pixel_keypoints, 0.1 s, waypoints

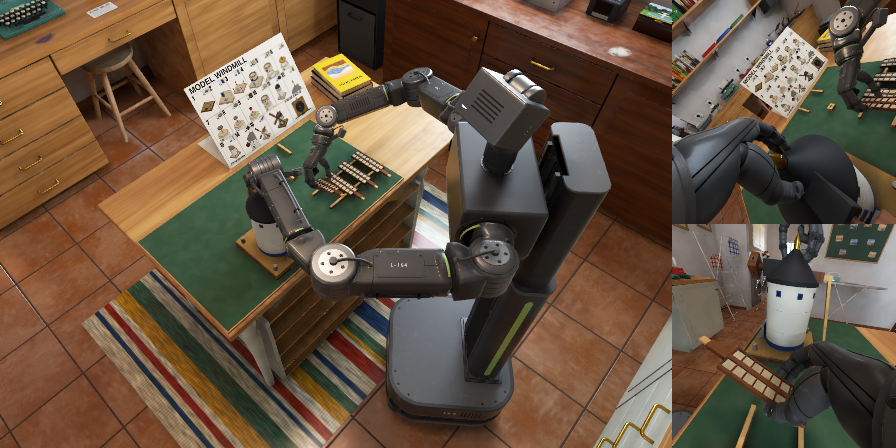R -43 -127 1521, 33 87 36, -81 46 -37, 31, tips 13 16 105, 20 60 106, 5 59 105, -8 35 48, -18 34 44. L -185 -85 1297, 3 60 80, 45 71 -54, 41, tips 12 -13 104, 20 -66 105, 5 -68 105, -8 -35 53, -18 -33 47. Base. Camera 1226, -3 -60 -80

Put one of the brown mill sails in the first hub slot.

R469388499490439482480446487t501525493i499487497m499488496r500500500l501499501 L423407505433463508427446501t500489499i500504500m501505499r500500500l500500500 B500500500
